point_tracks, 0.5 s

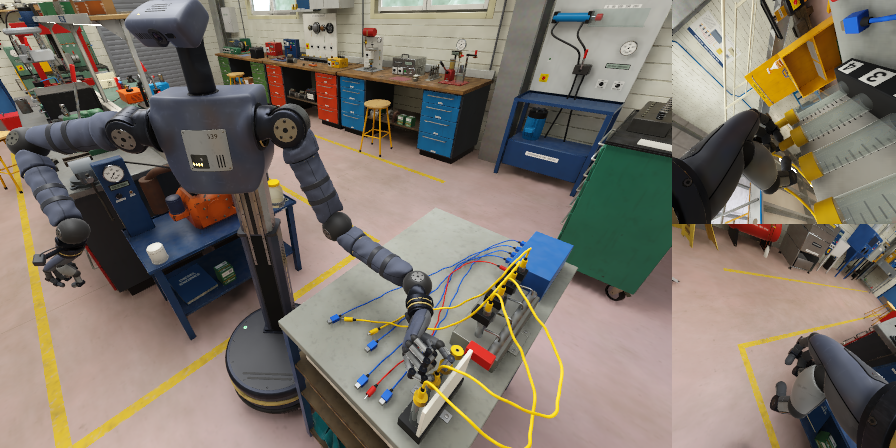R -827 197 957, 7 87 49, -99 1 13, 17, tips 17 25 106, 17 69 108, 6 43 74, -10 40 66, -21 40 59. L 218 315 633, 51 59 -62, 86 -31 41, 13, tips 17 -27 106, 17 -68 108, 6 -43 75, -10 -40 65, -21 -39 59. Base. Camera 807, -4 -81 -59
0: (49.3, 254.9, 0.898)
1: (74.9, 286.4, 0.954)
2: (64.5, 286.2, 0.959)
3: (0.017, 0.025, 0.106)
4: (0.017, 0.069, 0.108)
5: (0.006, 0.043, 0.074)
6: (-0.010, 0.040, 0.066)
7: (-0.021, 0.040, 0.059)
10: (402.9, 329.0, 0.707)
11: (446.6, 371.7, 0.639)
12: (435.0, 380.1, 0.626)
13: (0.017, -0.027, 0.106)
14: (0.017, -0.068, 0.108)
15: (0.006, -0.043, 0.075)
16: (-0.010, -0.040, 0.065)
17: (-0.021, -0.039, 0.059)
base: (0.000, 0.000, 0.000)

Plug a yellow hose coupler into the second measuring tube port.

0: (49.3, 254.9, 0.898)
1: (74.9, 286.4, 0.955)
2: (64.5, 286.3, 0.959)
4: (0.017, 0.070, 0.108)
5: (0.006, 0.044, 0.074)
7: (-0.021, 0.039, 0.059)
10: (395.0, 315.3, 0.720)
11: (436.5, 356.7, 0.657)
12: (425.5, 364.4, 0.643)
14: (0.017, -0.067, 0.108)
15: (0.006, -0.043, 0.074)
16: (-0.010, -0.040, 0.066)
17: (-0.021, -0.039, 0.058)
